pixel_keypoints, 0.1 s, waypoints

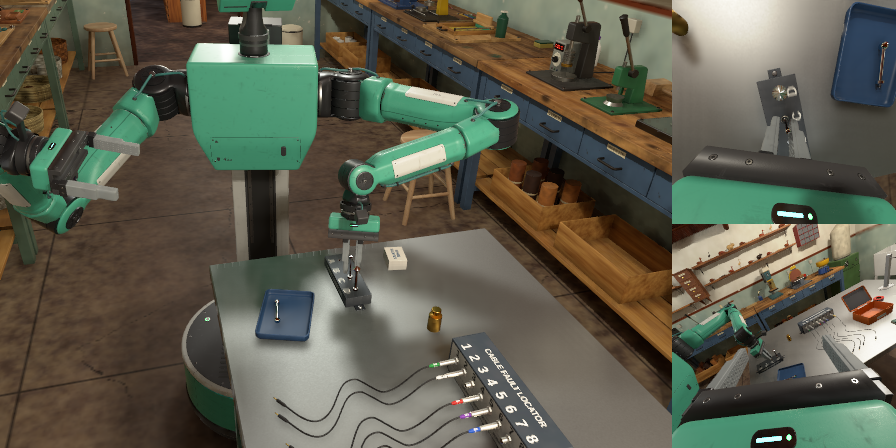R -351 -88 928, 98 17 12, -2 67 -74, 110. L 34 99 1285, -6 96 26, -100 -8 6, 14. Camera 792, 4 -86 -51

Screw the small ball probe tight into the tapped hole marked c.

R210399500298384500274456499 L508488497506567493518562506
